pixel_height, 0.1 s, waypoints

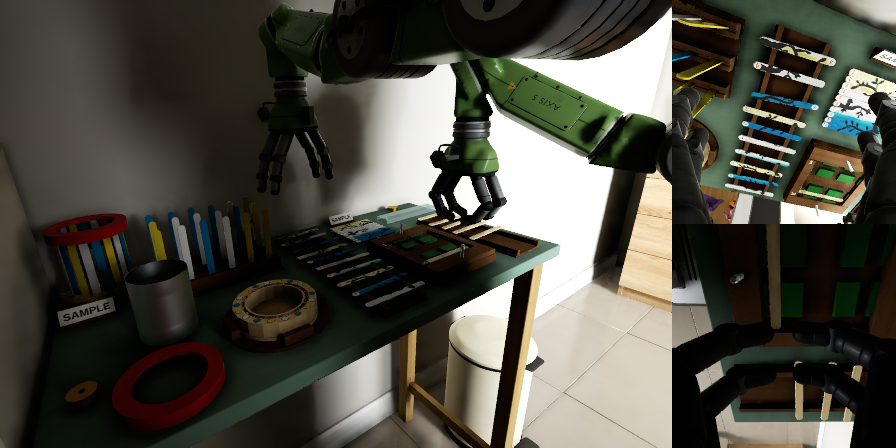R 226 211 599, -1 100 0, -57 0 82, 12, tips 18 -14 130, 18 14 131, -18 14 131, -18 -14 130. L -81 133 666, 0 100 0, 63 0 78, 126, tips 18 74 147, 18 -74 147, -18 -74 147, -18 74 147. Base. Camera 280, -1 33 95, 100 4 0

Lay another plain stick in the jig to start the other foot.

R476215065500502499499t500501500i500500500m500500500r500500500 L297178147500500500500 B500500500
